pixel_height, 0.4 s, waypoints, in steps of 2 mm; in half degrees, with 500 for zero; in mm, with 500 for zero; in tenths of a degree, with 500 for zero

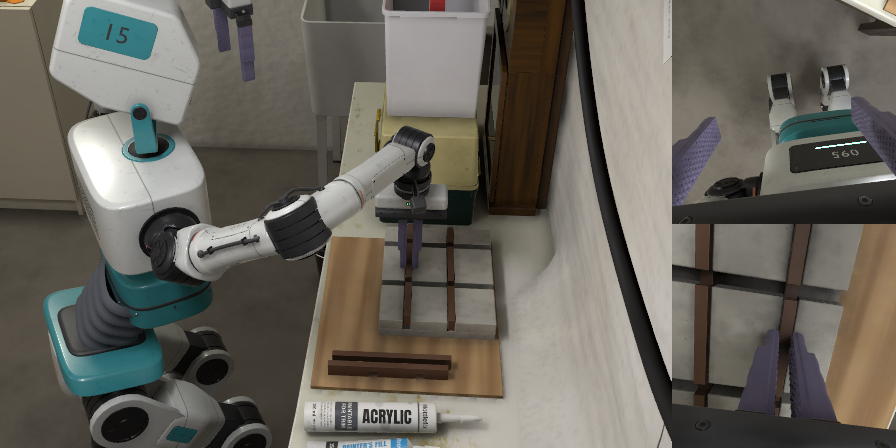R 115 1131 1312, 0 100 -1, -100 0 9, 11. L -220 861 1624, 0 100 0, 43 0 -90, 128. Base. Camera 2055, -1 62 78, 100 2 0

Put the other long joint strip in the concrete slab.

R408260461501500501515 B500500500
